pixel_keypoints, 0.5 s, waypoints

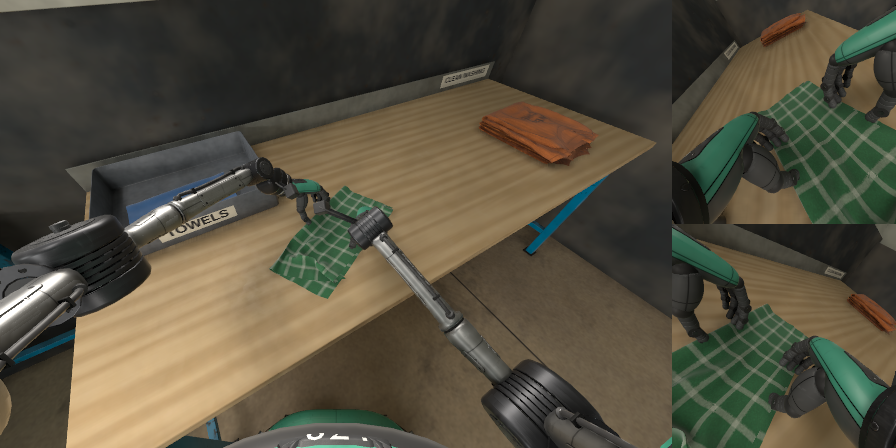R 54 31 684, -16 55 82, 36 -74 57, 45, tips 15 17 124, 21 77 125, 4 77 125, -13 78 121, -28 79 110. L -55 -27 736, 20 72 66, -71 57 -41, 46, tips 15 -17 125, 21 -77 125, 4 -78 125, -13 -78 122, -27 -80 109. Base. Head 0 45. Camera 569, 0 -67 -74

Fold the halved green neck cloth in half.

R527482521512537515521505520t500500500i500500500m500499500r500499500l500499500 L468439515471500514488481513t500500500i500500500m500500500r500500500l500500500 B500500500
